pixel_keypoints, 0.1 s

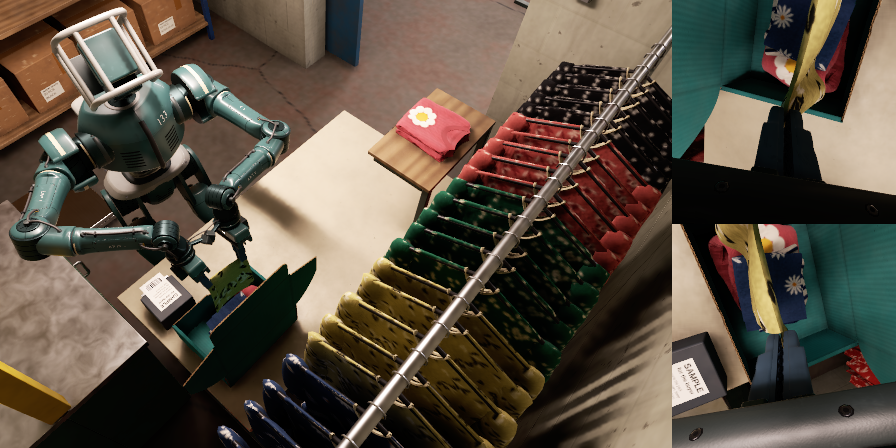R -353 161 1345, 28 63 72, 69 39 -61, 2. L -267 89 1395, 14 75 64, -69 -39 61, 3. Base. Camera 1501, 3 -54 -84

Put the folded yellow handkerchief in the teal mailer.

R350560495370595496376602492 L396508496404553497411560493 B500500500
